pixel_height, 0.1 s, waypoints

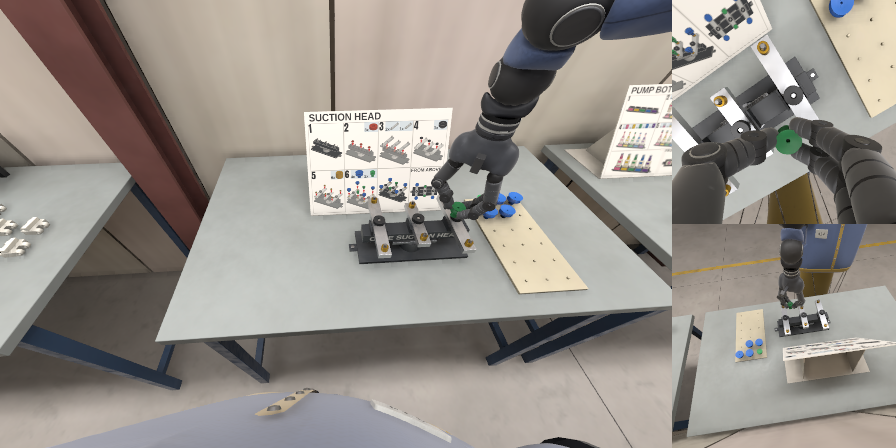R 272 394 398, 2 100 1, 84 -1 -55, 10, tips 0 -16 175, 15 15 177, -15 18 178. Base. Camera 577, 0 75 66, 100 0 0

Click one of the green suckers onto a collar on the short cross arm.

R432215176498500501490t500519490i500486494m500481492 B500500500
